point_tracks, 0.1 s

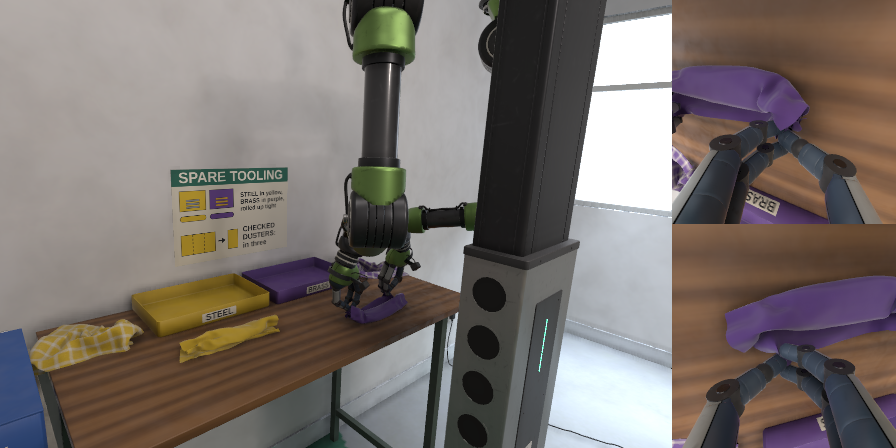R 161 207 1256, -29 94 19, -70 -7 -71, 0, tips 0 -6 145, 12 4 147, -12 2 146. L 32 230 1129, 10 84 54, -75 42 -51, 0, tips 0 3 146, 12 -7 147, -12 0 146. Base. Camera 1344, 4 -98 -21
0: (398.4, 253.7, 1.232)
1: (387.9, 288.7, 1.263)
2: (384.0, 288.9, 1.249)
3: (0.000, -0.006, 0.145)
4: (0.012, 0.004, 0.147)
5: (-0.012, 0.002, 0.146)
10: (342.5, 271.7, 1.064)
11: (343.8, 306.2, 1.124)
12: (349.0, 302.5, 1.134)
13: (0.000, 0.003, 0.146)
14: (0.012, -0.007, 0.147)
15: (-0.012, 0.000, 0.146)
base: (0.000, 0.000, 0.000)

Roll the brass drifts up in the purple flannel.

0: (401.3, 254.2, 1.225)
1: (389.0, 288.4, 1.259)
2: (385.2, 288.6, 1.245)
3: (0.000, 0.018, 0.131)
4: (0.012, -0.016, 0.136)
5: (-0.012, -0.016, 0.136)
10: (345.0, 272.0, 1.058)
11: (344.6, 305.7, 1.122)
12: (349.9, 302.1, 1.132)
13: (0.000, -0.022, 0.130)
14: (0.012, 0.014, 0.136)
15: (-0.012, 0.018, 0.135)
